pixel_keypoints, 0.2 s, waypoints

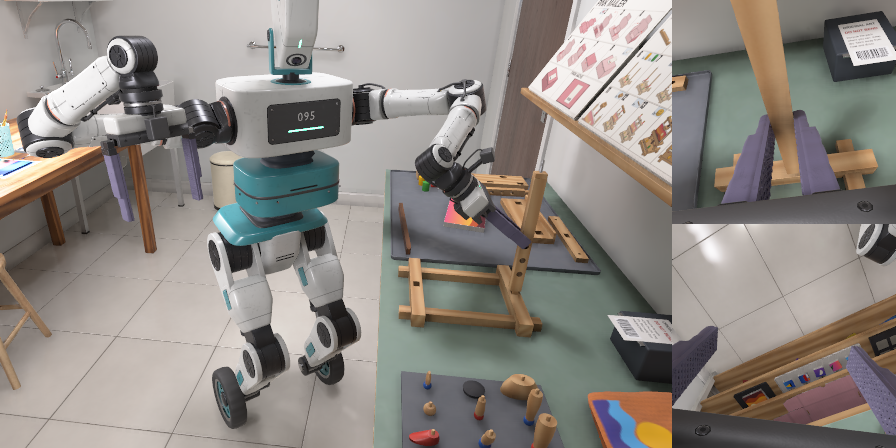R -319 -39 870, 7 93 35, 67 -30 67, 128. L 400 31 1012, 77 61 19, -11 43 -90, 20. Base. Camera 1379, 3 -90 -44

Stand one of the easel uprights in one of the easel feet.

R315371500 L644474504683528513682522496 B500500500
